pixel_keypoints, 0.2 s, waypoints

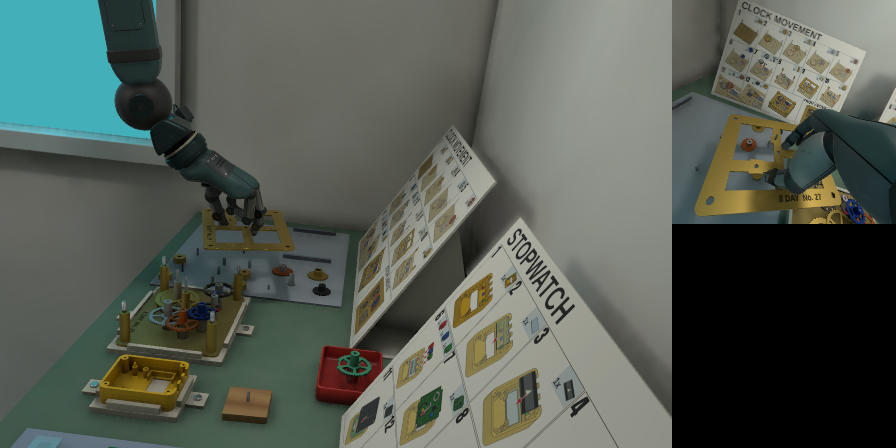R -156 2 920, -2 77 64, 96 18 -19, 22, tips 15 22 124, 14 72 125, 7 45 63. Base. Camera 1230, 10 -94 -33

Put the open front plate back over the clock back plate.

R371416444375511448390517448t505544480i509457480m500500500
